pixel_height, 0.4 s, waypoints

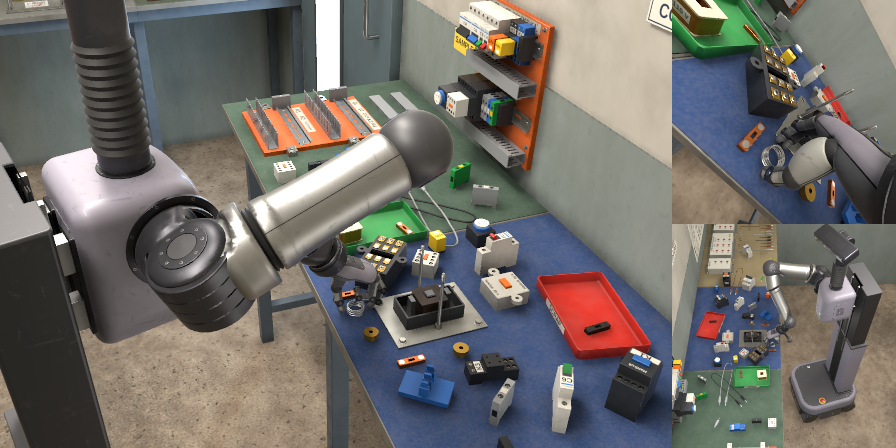R 31 775 923, 0 100 0, 95 0 32, 36, tips 13 15 105, 20 63 106, 5 63 105, -8 34 53. Base. Camera 792, 0 55 83, 100 0 0

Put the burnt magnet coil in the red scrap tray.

R355299023500500500499t499500500m500500500r500500502 B500500500
